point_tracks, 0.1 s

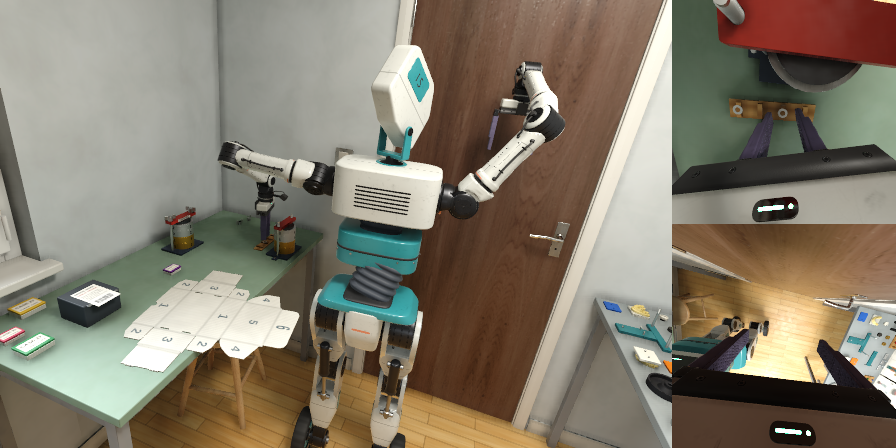R 625 -271 1363, -9 92 38, 96 18 -22, 128. L -319 49 1712, -9 92 37, -10 36 -93, 42. Base. Camera 1566, 9 -92 -38
0: (517.7, 113.3, 1.318)
1: (487.2, 145.0, 1.379)
2: (530.8, 150.6, 1.347)
10: (264.8, 209.0, 1.667)
11: (262.4, 236.6, 1.683)
12: (266.1, 231.3, 1.740)
base: (0.000, 0.000, 0.000)

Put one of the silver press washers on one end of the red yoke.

10: (264.7, 209.4, 1.668)
11: (262.3, 237.0, 1.684)
12: (266.0, 231.6, 1.741)
